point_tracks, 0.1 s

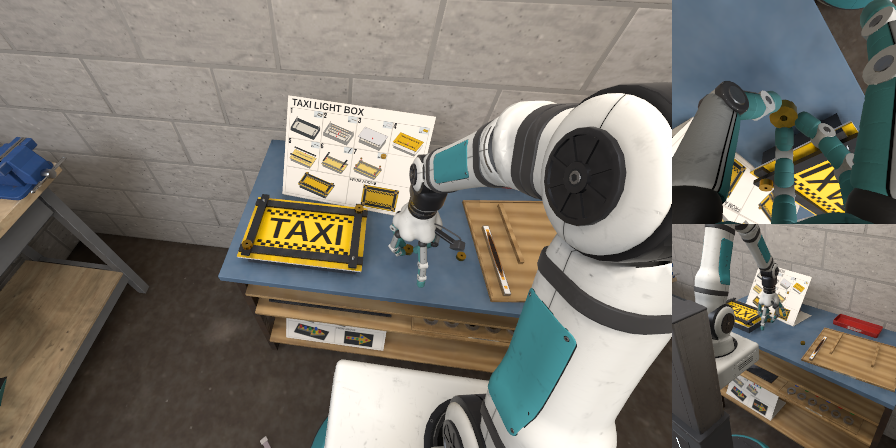R 178 59 797, 0 60 80, -99 -13 10, 20, tips 0 -17 146, 89 -29 145, 11 15 145, -11 15 146, -90 -29 145. Base. Head 8 53. Camera 796, 0 -60 -80
0: (418.0, 216.9, 0.701)
1: (416.4, 248.2, 0.795)
2: (399.7, 246.0, 0.799)
3: (0.000, -0.017, 0.146)
4: (0.089, -0.029, 0.145)
5: (0.011, 0.015, 0.145)
6: (-0.011, 0.015, 0.146)
7: (-0.090, -0.029, 0.145)
base: (0.000, 0.000, 0.000)
head: (0.140, 0.926)

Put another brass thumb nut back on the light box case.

0: (405.9, 216.4, 0.700)
1: (401.9, 245.9, 0.798)
2: (392.1, 247.8, 0.794)
3: (0.000, -0.005, 0.139)
4: (0.090, -0.030, 0.145)
5: (0.004, 0.006, 0.140)
6: (-0.004, 0.005, 0.140)
head: (0.138, 0.926)
